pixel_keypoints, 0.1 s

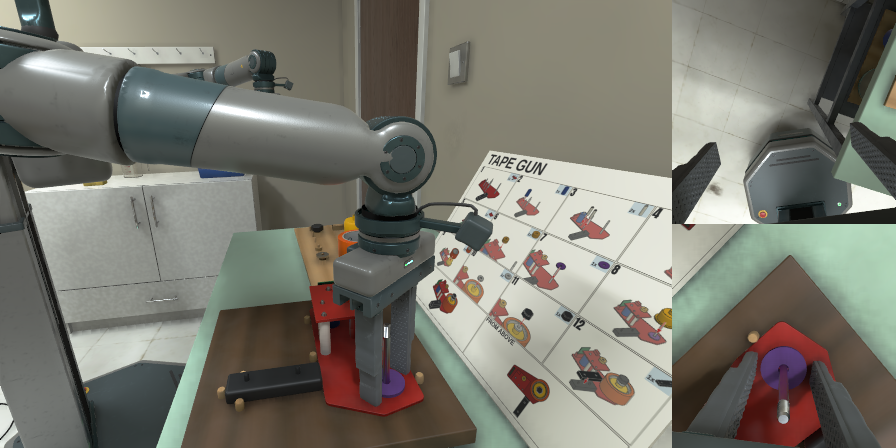R 60 180 411, 3 95 30, -65 24 -72, 52. L -224 -258 1164, 3 95 30, 60 22 -77, 128. Base. Camera 334, -3 -95 -30

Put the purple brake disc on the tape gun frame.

R550583500565695503529749494 L430328500 B500500500
